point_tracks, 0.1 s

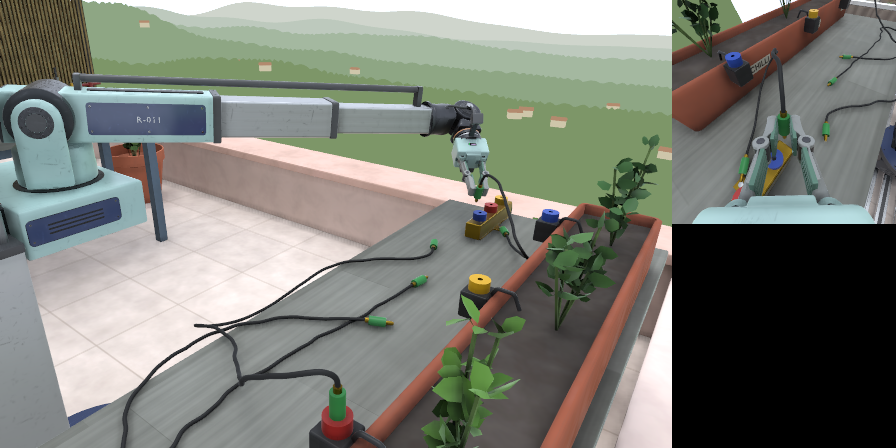R 308 -79 1102, -1 78 -63, -100 -2 -1, 14. Base. Camera 477, 1 -92 -39
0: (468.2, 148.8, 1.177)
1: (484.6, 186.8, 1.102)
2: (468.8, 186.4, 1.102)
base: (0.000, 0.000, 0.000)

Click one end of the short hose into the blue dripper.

0: (471.1, 145.4, 1.138)
1: (478.5, 191.4, 1.082)
2: (469.1, 191.0, 1.084)
